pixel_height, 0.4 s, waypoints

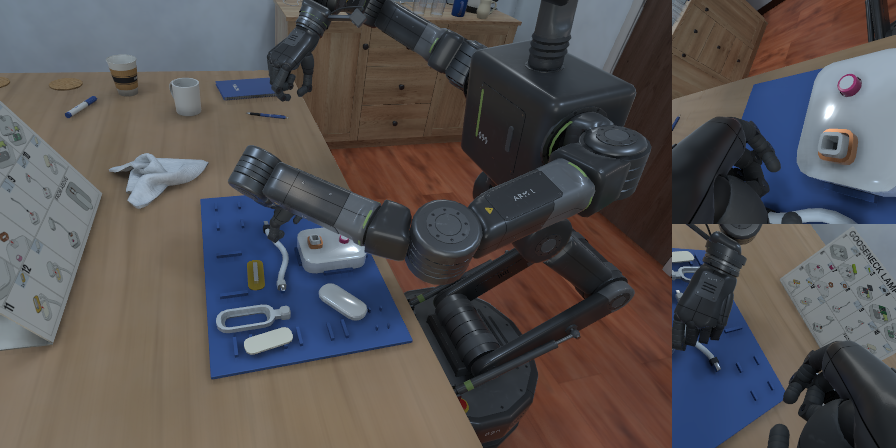R -60 377 892, 1 100 0, -68 0 -73, 10, tips 18 29 106, 18 64 108, 6 44 74, -10 40 66, -22 39 59. L -51 572 695, -12 99 9, -52 2 -86, 24, tips 17 -20 107, 16 -73 108, 7 -44 73, -10 -40 64, -22 -39 59. Base. Camera 626, 5 62 78, 100 -8 0

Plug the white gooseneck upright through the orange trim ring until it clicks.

R292099249500500500500t500500500i501500500m500500500r500500500l500500499 L274233035503535506499t500499499i500500500m500500500r500500502l500500501 B500500500
